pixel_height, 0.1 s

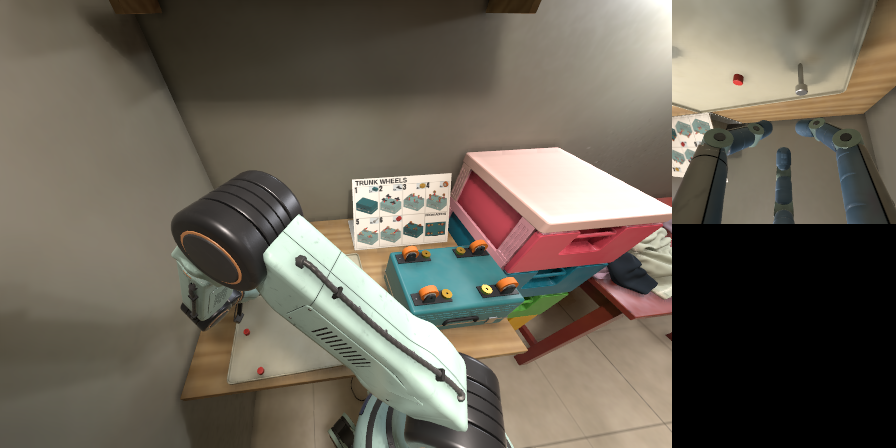R -244 632 413, 14 66 74, -79 -38 49, 32, tips 0 -24 147, 21 12 147, -21 12 147. Base. Camera 756, 0 69 72, 100 0 0

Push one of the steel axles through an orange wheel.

R257277100509497498501t500500500i500500500m500500500 B500500500
